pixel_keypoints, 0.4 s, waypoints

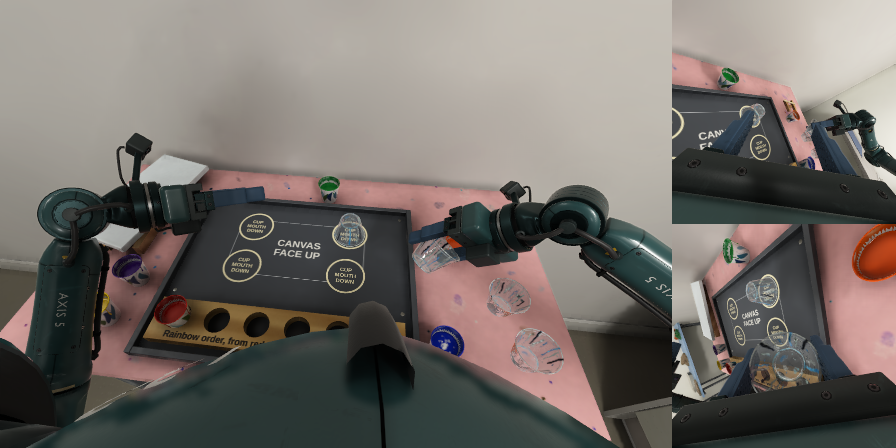R 167 41 517, -59 25 77, 77 46 44, 68. L -142 -48 467, 83 -17 53, 55 9 -83, 77. Base. Head 6 50. Camera 555, 0 -64 -77

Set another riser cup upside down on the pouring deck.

R652493487566478460583537446 L405473505492429406478440448 E500500
